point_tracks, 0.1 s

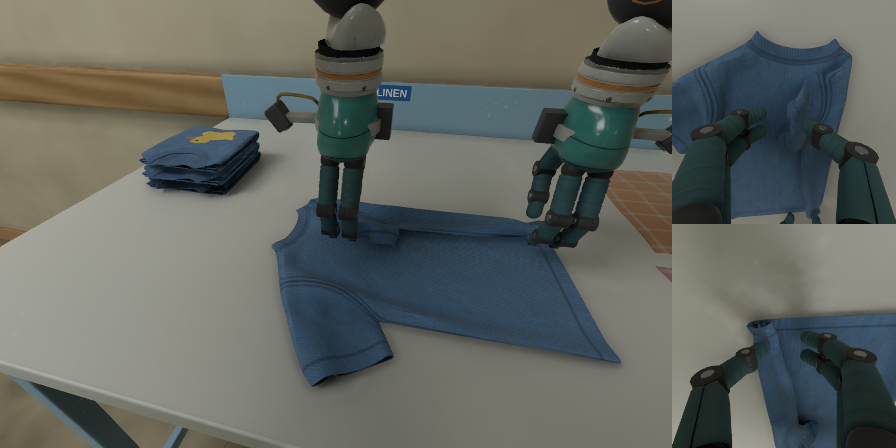R 251 -4 372, 3 76 64, -23 63 -74, 36, tips 0 -27 146, 12 26 147, -12 26 147. L 15 -13 372, 2 77 64, 24 -63 74, 38, tips 0 28 146, 12 -27 147, -12 -27 147. Base. Head 14 35. Camera 1055, 0 -81 -58
0: (591.1, 124.4, 0.295)
1: (534.7, 206.4, 0.393)
2: (546.8, 235.1, 0.352)
3: (0.000, -0.027, 0.146)
4: (0.012, 0.026, 0.147)
5: (-0.012, 0.026, 0.147)
10: (347.5, 114.7, 0.295)
11: (351.7, 198.9, 0.394)
12: (341.7, 227.5, 0.351)
13: (0.000, 0.028, 0.146)
14: (0.012, -0.027, 0.147)
15: (-0.012, -0.027, 0.147)
base: (0.000, 0.000, 0.000)
head: (0.251, 0.619)

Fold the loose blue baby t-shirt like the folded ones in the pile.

0: (606.4, 106.1, 0.277)
1: (543.5, 198.6, 0.374)
2: (558.1, 227.2, 0.331)
3: (0.000, -0.028, 0.146)
10: (347.0, 97.6, 0.280)
11: (350.8, 191.4, 0.377)
12: (340.1, 219.5, 0.333)
